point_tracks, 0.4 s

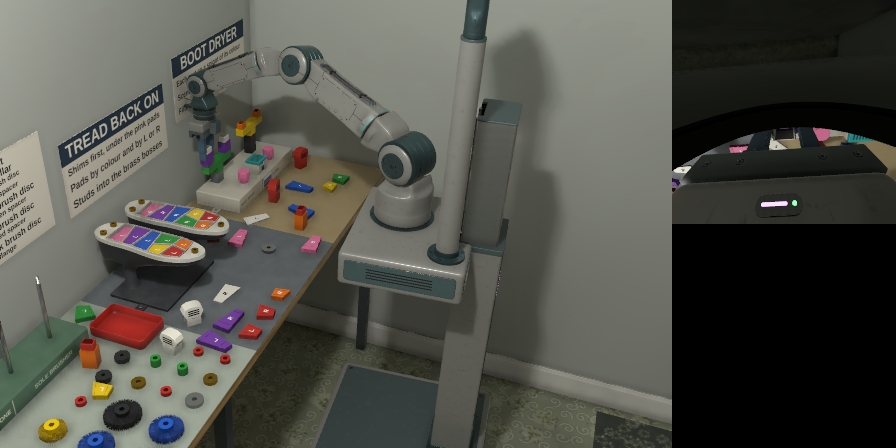R -390 -210 2254, -3 86 51, 35 -47 81, 34. Base. Camera 1174, 3 -85 -52
0: (203.5, 116.1, 2.193)
1: (201.4, 156.8, 2.232)
2: (210.1, 149.7, 2.276)
base: (0.000, 0.000, 0.000)

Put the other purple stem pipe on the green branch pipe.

0: (203.9, 119.3, 2.198)
1: (204.3, 157.5, 2.251)
2: (207.6, 154.9, 2.267)
